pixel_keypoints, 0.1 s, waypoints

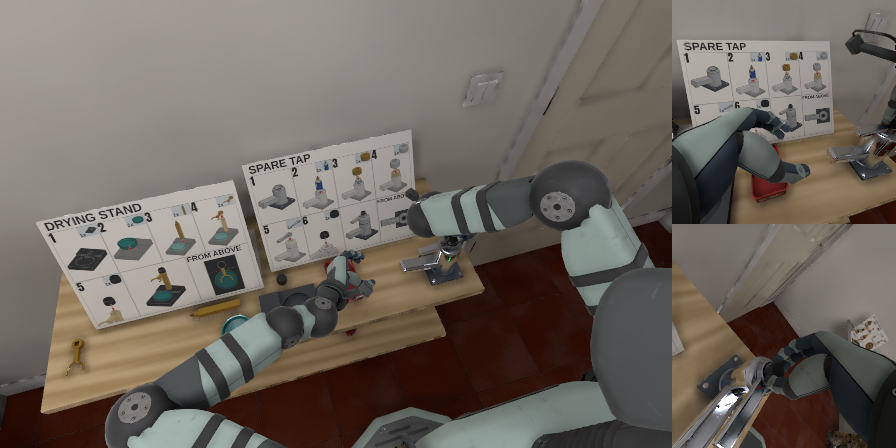R 276 34 889, 1 56 83, 94 -28 17, 17, tips 15 24 105, 20 54 105, 5 53 105, -9 37 46. L 63 102 830, 71 11 69, 40 75 -53, 50, tips 12 -8 105, 20 -71 105, 5 -71 105, -8 -34 55. Base. Camera 909, -3 -56 -83

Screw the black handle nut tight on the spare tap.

R630475500611520503621519496t500513496i499493498m500495498r500499501 L488565499535589498521546502t500499500i500500500m500500500r500500500 B500500500
